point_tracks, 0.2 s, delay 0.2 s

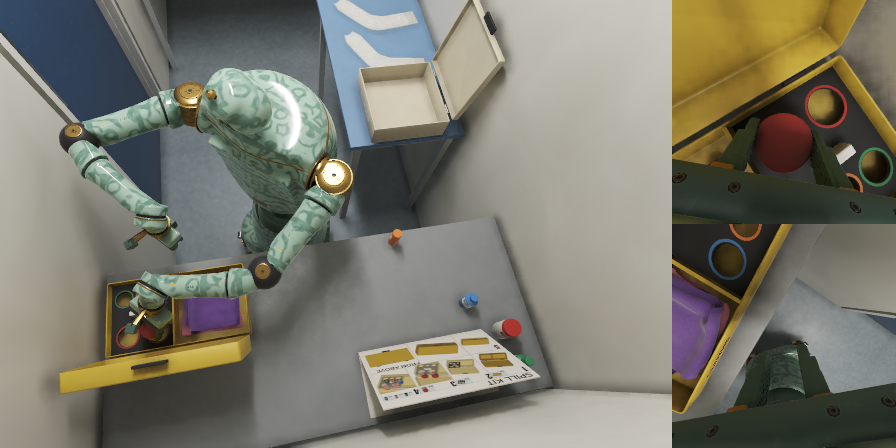R -516 59 1200, -17 39 90, -81 -57 10, 30. L -545 312 1140, -33 70 63, -83 -54 16, 55. Base. Camera 1304, 7 -37 -93
0: (158.5, 227.1, 1.092)
1: (174.1, 246.7, 1.198)
2: (161.5, 237.3, 1.203)
10: (150.6, 306.2, 1.064)
11: (139.7, 321.8, 1.146)
12: (158.9, 336.7, 1.134)
base: (0.000, 0.000, 0.000)

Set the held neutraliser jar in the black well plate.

0: (158.5, 227.1, 1.092)
1: (174.2, 246.6, 1.198)
2: (161.5, 237.2, 1.203)
10: (152.1, 306.9, 1.075)
11: (142.5, 323.2, 1.156)
12: (159.0, 336.1, 1.146)
